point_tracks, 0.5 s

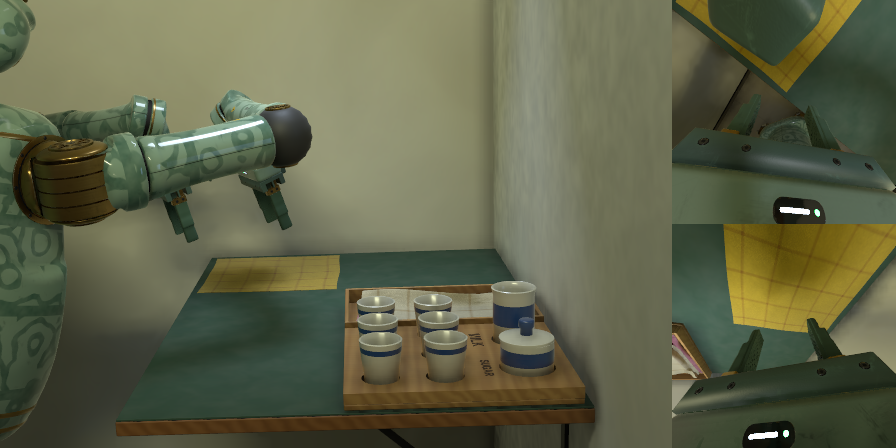R -109 -10 1766, 33 88 34, -44 -18 88, 62. L -268 12 1688, 27 91 32, 42 18 -89, 62. Base. Camera 467, -4 -98 -21
0: (253.1, 159.2, 1.725)
1: (285.1, 221.6, 1.729)
2: (268.1, 213.9, 1.802)
10: (161.7, 166.9, 1.649)
11: (190.7, 234.2, 1.651)
12: (177.6, 225.3, 1.724)
base: (0.000, 0.000, 0.000)

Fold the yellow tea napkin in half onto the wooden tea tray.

0: (278.3, 162.0, 1.761)
1: (304.6, 225.1, 1.751)
2: (299.8, 216.0, 1.830)
10: (186.1, 165.7, 1.734)
11: (207.6, 231.5, 1.723)
12: (207.5, 221.9, 1.803)
